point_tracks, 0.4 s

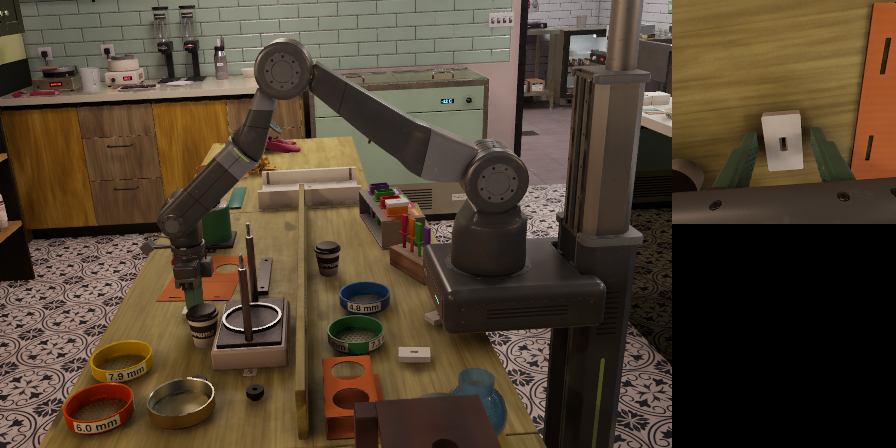R -301 181 1416, 5 94 34, -1 -34 94, 51. Base. Camera 657, -4 -94 -34
0: (188.4, 255.7, 1.375)
1: (191.9, 314.9, 1.382)
2: (198.2, 299.7, 1.449)
base: (0.000, 0.000, 0.000)

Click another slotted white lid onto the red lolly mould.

0: (188.3, 254.5, 1.373)
1: (193.0, 310.9, 1.393)
2: (197.0, 301.2, 1.435)
